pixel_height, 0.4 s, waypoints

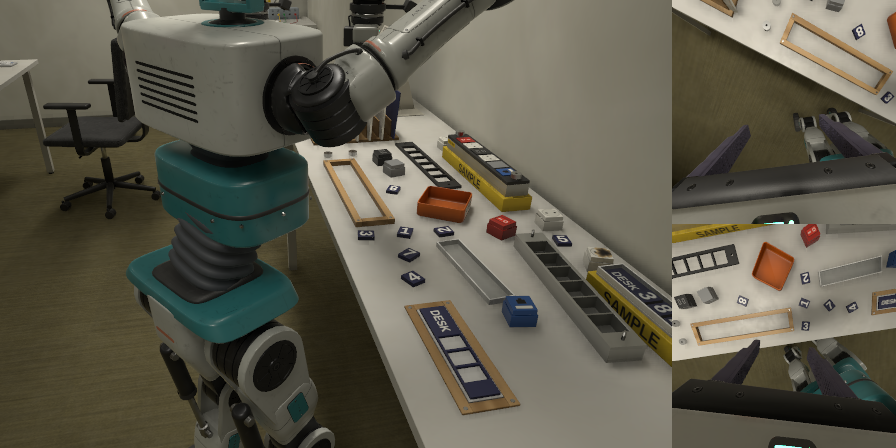R 61 305 1119, 0 100 -1, -9 -1 -100, 88. L -186 324 1325, 0 100 0, 72 0 -69, 128. Base. Camera 568, 0 46 89, 100 0 0

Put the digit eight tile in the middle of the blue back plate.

R372118226500588500462 L258090244 B500500500
